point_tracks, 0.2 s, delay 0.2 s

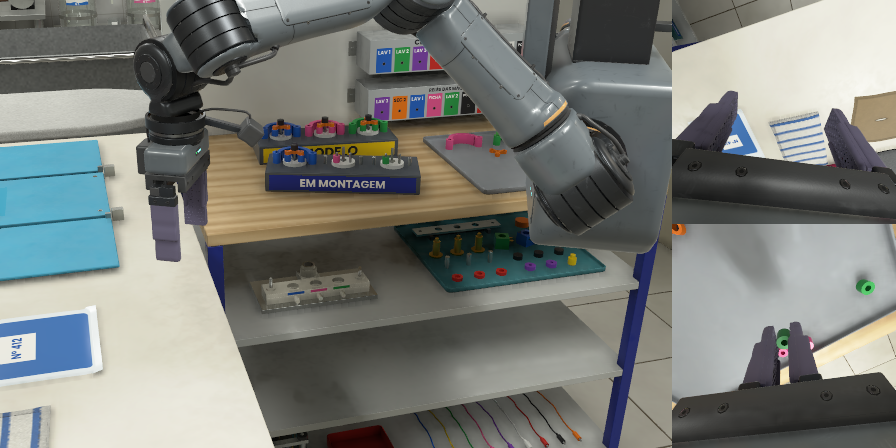R 592 -203 2103, -1 91 42, 99 6 -10, 15. L -189 10 1076, -2 91 42, -17 41 -90, 94. Base. Camera 770, 2 -91 -42
0: (588.2, 90.2, 2.053)
1: (574.0, 138.3, 2.105)
2: (588.9, 139.0, 2.101)
10: (176.1, 138.6, 1.026)
11: (165.9, 251.5, 1.025)
12: (195.9, 212.7, 1.127)
base: (0.000, 0.000, 0.000)

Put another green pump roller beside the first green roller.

0: (546.8, 86.2, 2.033)
1: (534.6, 135.6, 2.081)
2: (547.1, 135.2, 2.085)
10: (176.0, 138.5, 1.026)
11: (165.8, 251.4, 1.025)
12: (195.9, 212.5, 1.127)
